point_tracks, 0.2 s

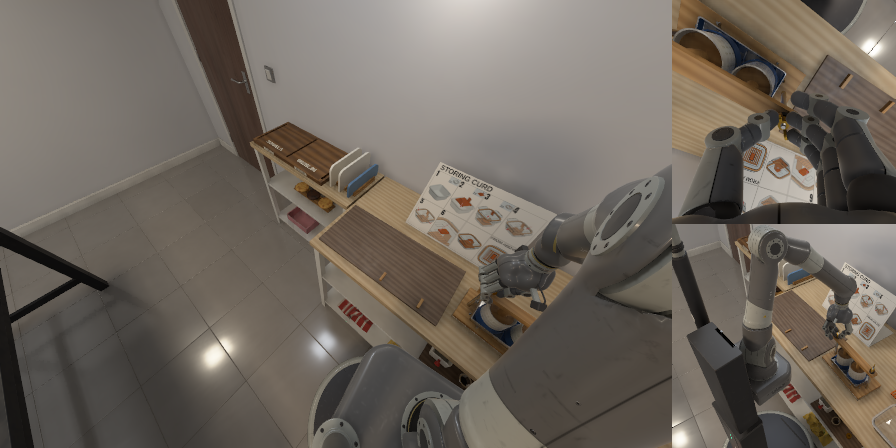R 469 197 658, 0 61 79, -96 -21 17, 8, tips 0 -19 176, 30 17 178, 0 13 178, -30 16 179. Base. Camera 835, 0 -61 -79
0: (521.4, 272.0, 0.563)
1: (499.8, 291.2, 0.656)
2: (489.4, 288.7, 0.660)
3: (0.000, -0.019, 0.176)
4: (0.030, 0.017, 0.178)
5: (0.000, 0.013, 0.178)
6: (-0.030, 0.016, 0.179)
base: (0.000, 0.000, 0.000)

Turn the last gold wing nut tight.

0: (520.1, 271.6, 0.564)
1: (498.2, 291.2, 0.656)
2: (488.9, 287.9, 0.662)
4: (0.030, 0.013, 0.178)
5: (0.000, 0.008, 0.178)
6: (-0.030, 0.015, 0.178)
